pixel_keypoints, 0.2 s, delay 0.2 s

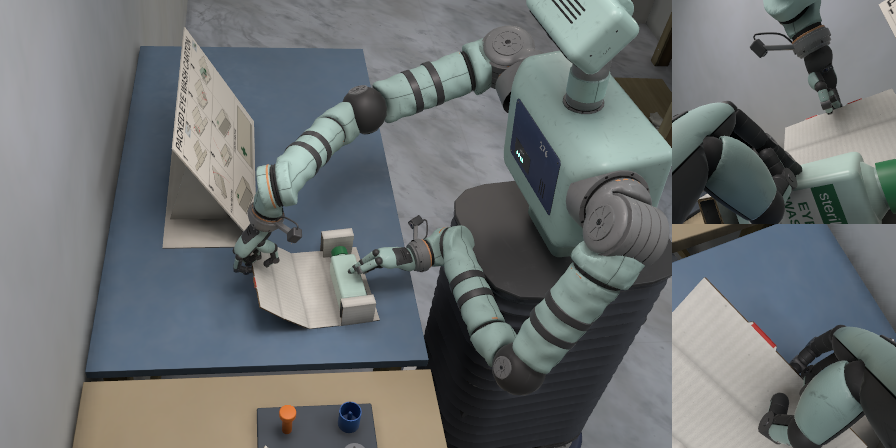R -137 85 1417, 29 61 74, -93 35 8, 5, tips 14 28 88, 15 57 90, 5 36 54. L 35 91 1458, -84 40 36, 44 12 89, 0, tips 17 -37 68, 14 -42 105, 5 -37 63. Base. Camera 1147, 7 -70 -71

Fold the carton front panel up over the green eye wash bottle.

R401511501431564501421570501t501510497i502485496m500501499 L568535502518572502513572502t500500500i496498500m500501500 B500500500
